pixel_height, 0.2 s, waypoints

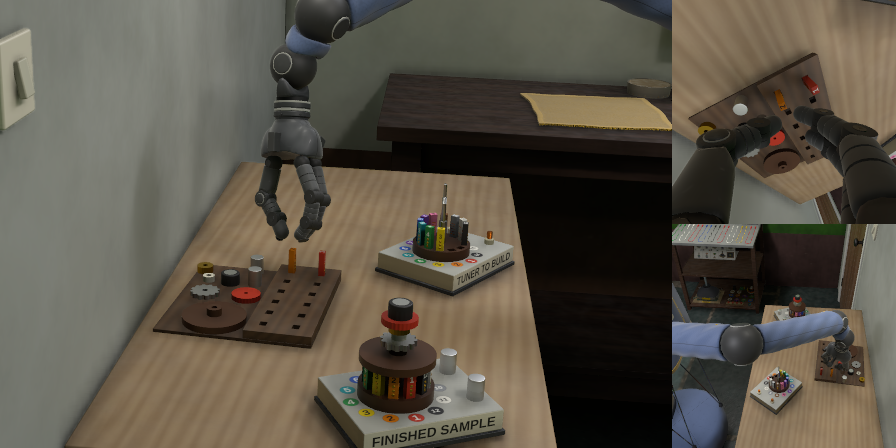R -55 620 1722, 0 95 -32, 78 -20 -60, 21, tips 0 -14 176, 15 21 179, -15 38 178. Base. Camera 718, 1 33 94, 100 -4 0

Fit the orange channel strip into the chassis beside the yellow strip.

R287233086500501501499t500500500i500499500m500500500 B500500500
